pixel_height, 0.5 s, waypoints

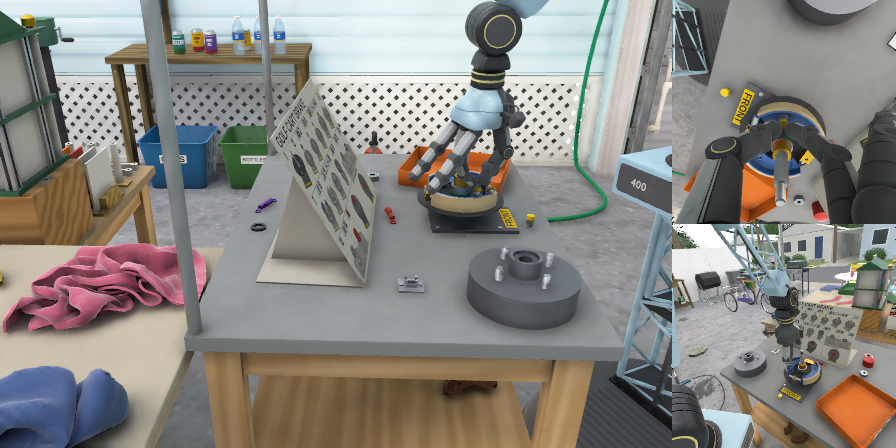R 272 433 1088, 0 100 1, -93 1 -37, 3, tips 0 -15 176, 30 119 162, 0 11 178, -30 123 159. Base. Camera 555, 0 44 90, 100 1 0

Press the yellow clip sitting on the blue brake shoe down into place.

R477180112500500500497t500506500i500505496m500489497r500501499 B500500500
